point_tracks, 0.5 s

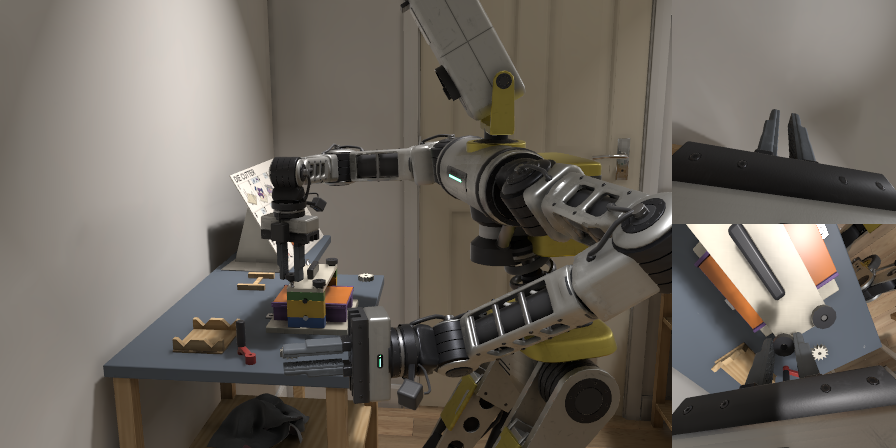R -90 102 1364, 2 98 21, 87 8 -49, 25. L -54 170 839, -99 5 -11, -2 -98 -21, 13. Base. Camera 511, -2 -98 -21
0: (288.4, 215.3, 1.339)
1: (281.4, 271.7, 1.375)
2: (299.9, 274.4, 1.353)
10: (386.1, 351.8, 0.852)
11: (291.3, 346.1, 0.835)
12: (292.3, 370.8, 0.842)
base: (0.000, 0.000, 0.000)

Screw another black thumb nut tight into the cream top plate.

0: (288.9, 220.2, 1.340)
1: (289.8, 276.5, 1.375)
2: (292.1, 279.1, 1.356)
10: (386.1, 351.7, 0.852)
11: (291.3, 345.9, 0.835)
12: (292.3, 370.6, 0.842)
